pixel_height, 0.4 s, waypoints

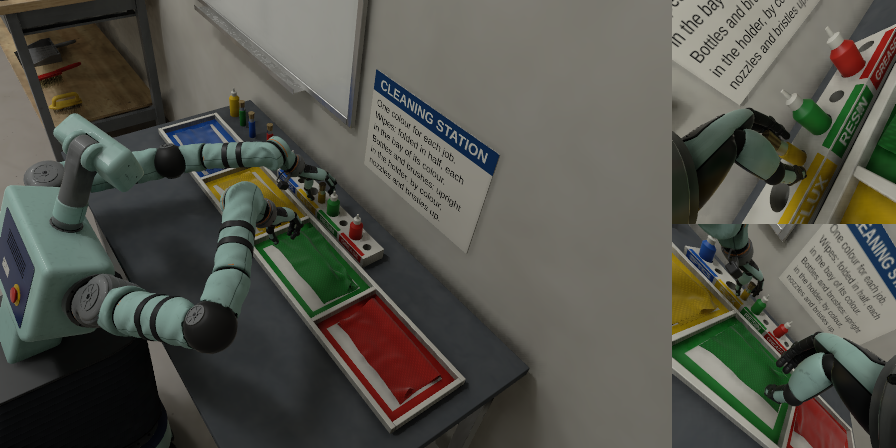R -64 908 917, 5 100 4, 81 -7 58, 27, tips 13 19 104, 18 59 105, 3 59 105. L 26 1010 1198, 22 98 5, -95 22 -21, 42, tips 12 -12 105, 18 -67 106, 3 -66 105. Base. Camera 1066, 5 68 73, 100 -7 0

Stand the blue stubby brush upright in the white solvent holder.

R283236158500500500499t500500500i500500500m500500500 L321188080500500500501t500500500i500501500m500500500 B500500500
